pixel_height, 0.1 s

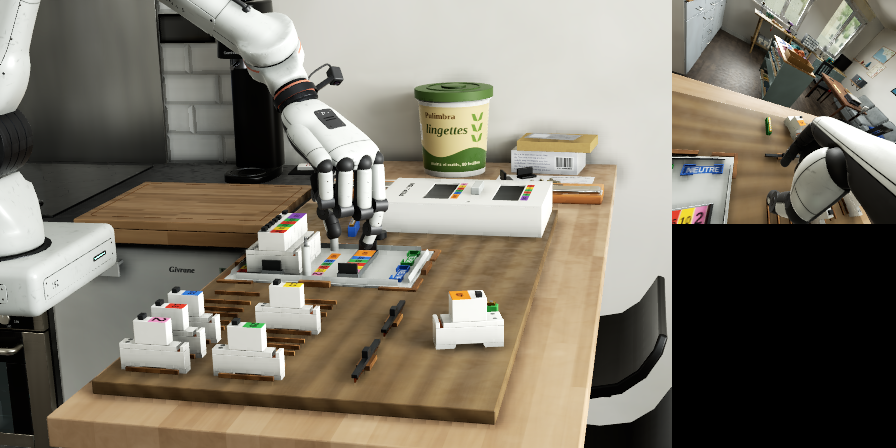R 5 417 1567, 0 100 3, 68 2 -73, 27, tips 21 33 177, 21 101 178, 9 62 105, -14 57 93, -30 56 84. Base. Camera 544, -1 25 97, 100 4 0

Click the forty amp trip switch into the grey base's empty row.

R376238124498520499501t500499500i500499500m500501500r499500502l500500500 B500500500
